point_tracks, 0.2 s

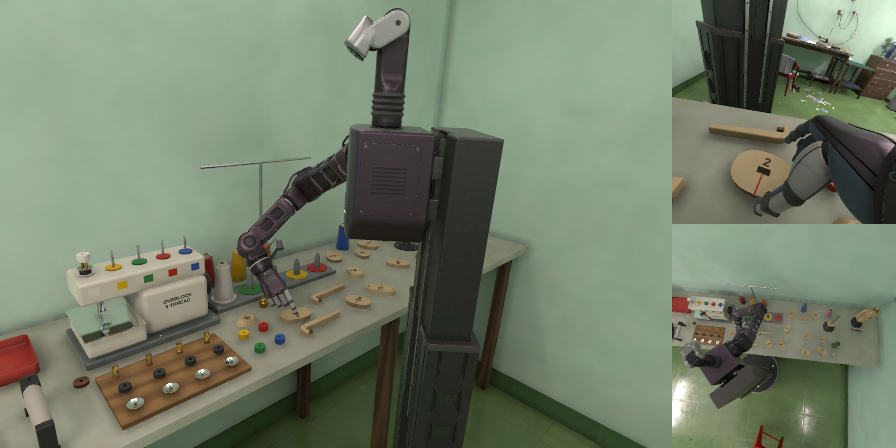R -131 225 1177, 38 82 43, 40 28 -88, 52, tips 13 -4 104, 13 83 105, 5 36 62, -8 34 55, -18 33 50. Base. Camera 625, 5 -95 -30
0: (269.2, 270.1, 1.126)
1: (284.7, 297.4, 1.209)
2: (292.3, 308.7, 1.146)
3: (0.013, -0.004, 0.104)
4: (0.013, 0.083, 0.105)
5: (0.005, 0.036, 0.062)
6: (-0.008, 0.034, 0.055)
7: (-0.018, 0.033, 0.050)
base: (0.000, 0.000, 0.000)

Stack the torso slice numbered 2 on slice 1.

0: (271.8, 274.8, 1.133)
1: (287.0, 301.6, 1.216)
2: (294.7, 313.1, 1.153)
4: (0.013, 0.084, 0.106)
